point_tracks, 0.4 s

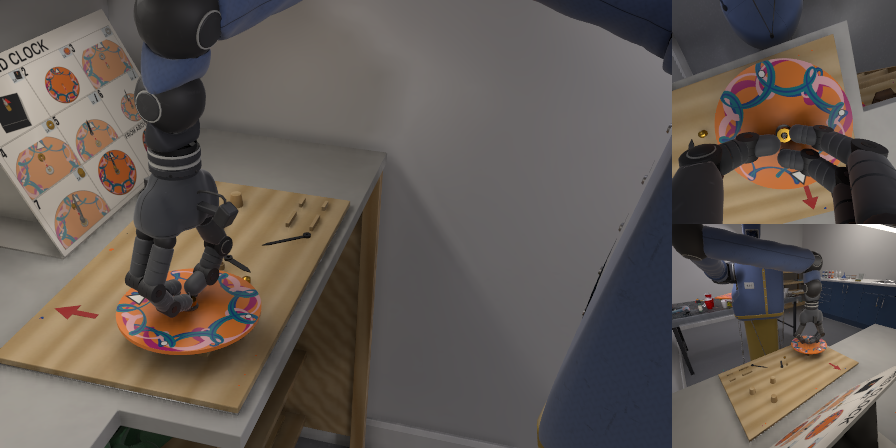R -190 92 984, -3 88 48, -59 37 -72, 3, tips 0 -16 160, 15 15 161, -15 3 158. Base. Camera 631, 3 -87 -49
0: (177.5, 212.1, 0.927)
1: (190.0, 292.6, 0.992)
2: (176.8, 300.4, 0.976)
3: (0.000, -0.016, 0.160)
4: (0.015, 0.015, 0.161)
5: (-0.015, 0.003, 0.158)
base: (0.000, 0.000, 0.000)

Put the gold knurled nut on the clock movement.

0: (182.4, 211.0, 0.929)
1: (195.9, 294.7, 0.989)
2: (179.7, 295.8, 0.985)
3: (0.000, -0.011, 0.156)
4: (0.015, 0.006, 0.156)
